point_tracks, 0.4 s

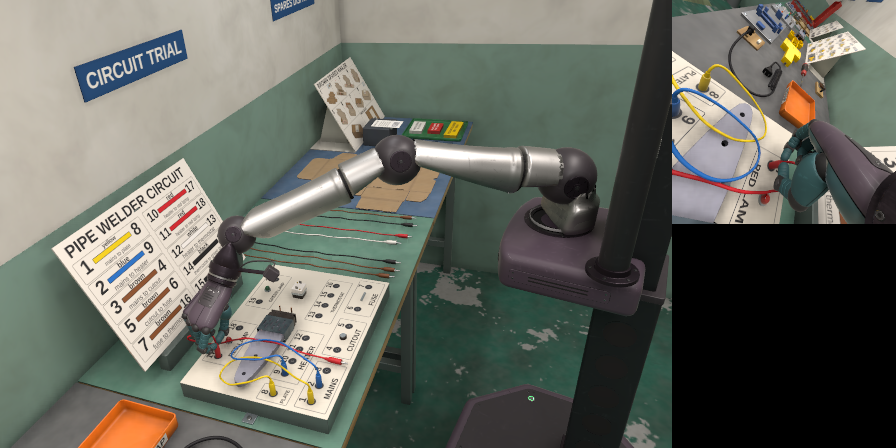R -247 251 1093, -5 84 54, -47 46 -75, 0, tips 17 36 105, 19 53 108, 7 45 63, -10 43 56, -22 41 51. Base. Camera 1591, -7 -86 -50
0: (208.7, 301.7, 1.028)
1: (216.7, 343.4, 1.101)
2: (210.4, 349.6, 1.086)
3: (0.017, 0.036, 0.105)
4: (0.019, 0.053, 0.108)
5: (0.007, 0.045, 0.063)
6: (-0.010, 0.043, 0.056)
7: (-0.022, 0.041, 0.051)
base: (0.000, 0.000, 0.000)

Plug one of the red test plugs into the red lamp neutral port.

0: (208.7, 303.8, 1.030)
1: (217.0, 345.1, 1.103)
2: (210.7, 351.4, 1.088)
3: (0.019, 0.049, 0.099)
4: (0.021, 0.041, 0.101)
6: (-0.010, 0.042, 0.056)
